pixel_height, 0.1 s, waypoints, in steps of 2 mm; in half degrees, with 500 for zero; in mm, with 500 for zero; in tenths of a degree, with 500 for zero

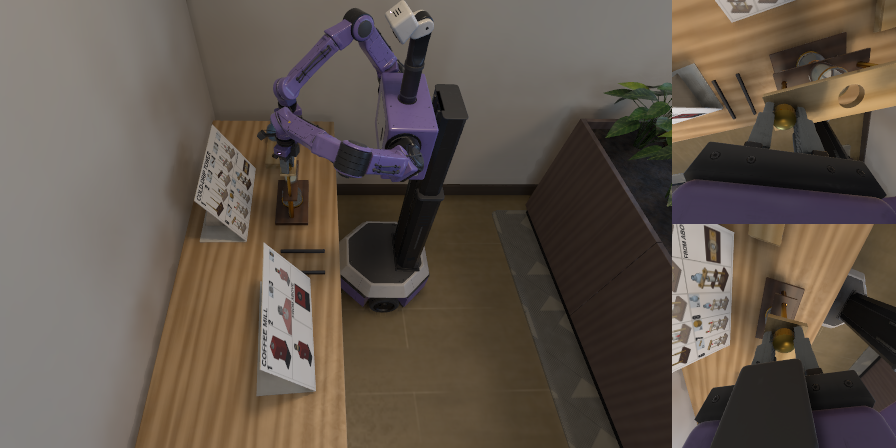R -146 1070 1248, 0 100 0, 88 0 47, 29. L -140 1071 1069, 0 100 0, 40 0 91, 29. Base. Camera 2109, 3 80 60, 100 -4 0

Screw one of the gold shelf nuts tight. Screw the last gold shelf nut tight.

R289134520500501500487 L287166519500499500517 B499500500
